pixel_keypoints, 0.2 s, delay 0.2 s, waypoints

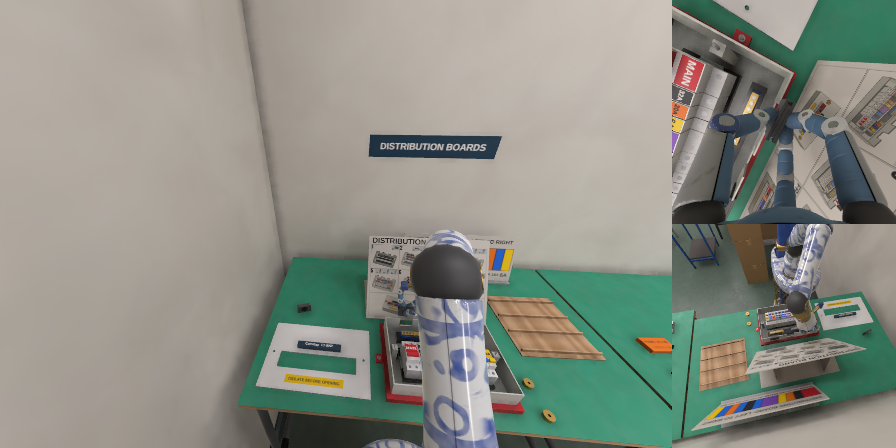R 228 273 732, -35 80 48, 12 -47 87, 7, tips 0 -17 145, 6 6 142, -6 6 143. Base. Camera 720, 0 -86 -51

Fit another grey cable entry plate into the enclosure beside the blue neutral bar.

R591587505571628508571623497t500514493i491491493m510491492 B500500500
